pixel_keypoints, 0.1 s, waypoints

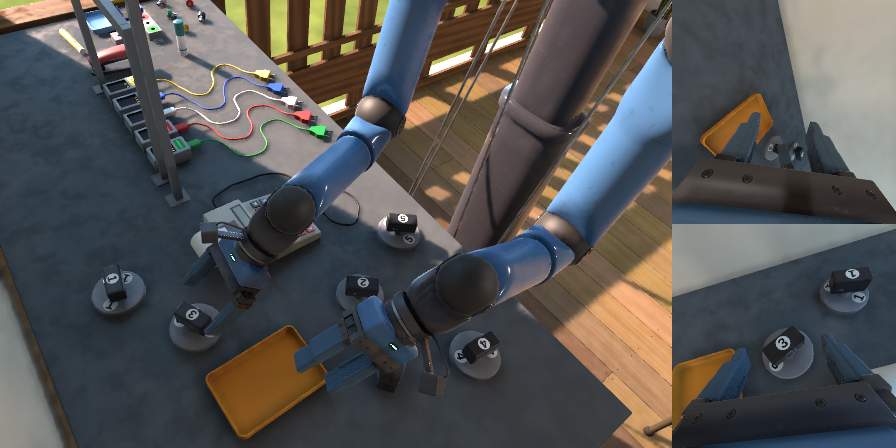R -219 131 817, -68 69 27, -50 -70 52, 94. L -21 194 652, -81 54 22, -55 -58 -61, 60. Base. Camera 1678, 9 -62 -78

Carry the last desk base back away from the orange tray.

R415546506382659507358579505 L559651500 B500500500
